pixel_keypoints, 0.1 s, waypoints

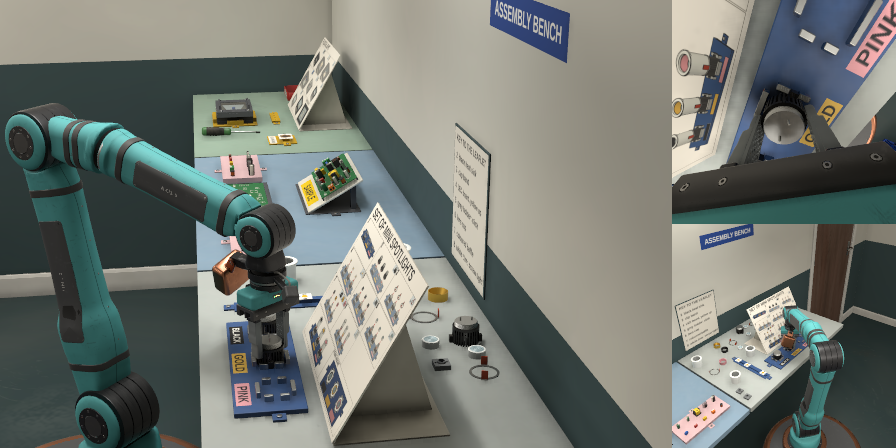R -122 223 1858, 1 94 33, -71 24 -67, 51. Base. Camera 858, -1 -95 -33

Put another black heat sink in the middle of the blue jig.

R431590500445672499421688502 B500501500
